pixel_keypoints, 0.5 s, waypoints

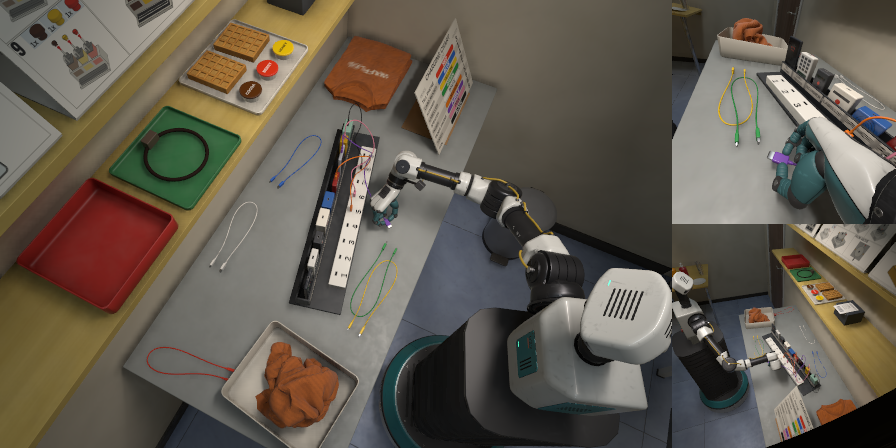R 173 -3 1484, 15 75 65, -87 41 -28, 4, tips 18 33 107, 18 59 108, 6 44 67, -10 41 60, -21 40 54. Base. Camera 1352, 2 -45 -89

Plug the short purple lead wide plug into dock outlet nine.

R556444435550479451548482450t501506497i501493497m500501496r500502496l500501498 B500500500
